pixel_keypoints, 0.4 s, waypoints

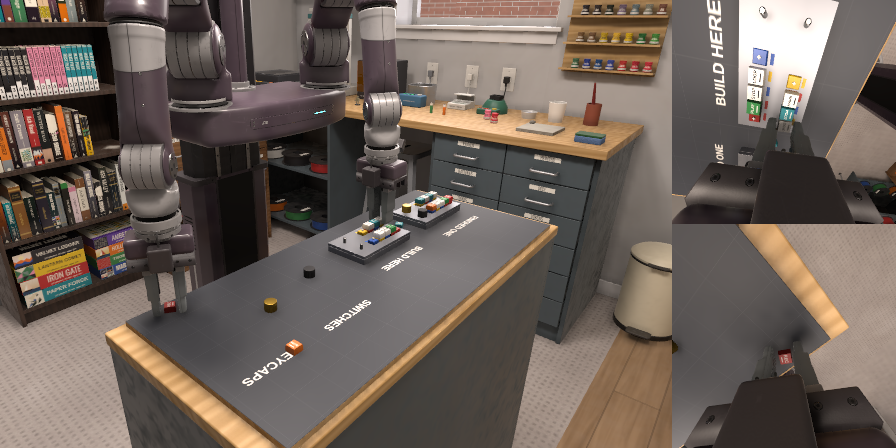R -261 125 750, -1 92 39, -96 11 -27, 27. L 96 -19 1020, 3 91 42, -76 -25 60, 23. Base. Camera 1283, 1 -92 -40

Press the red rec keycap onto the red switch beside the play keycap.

R323513500340616495327619505 L544405500535482502553490498 B500500500
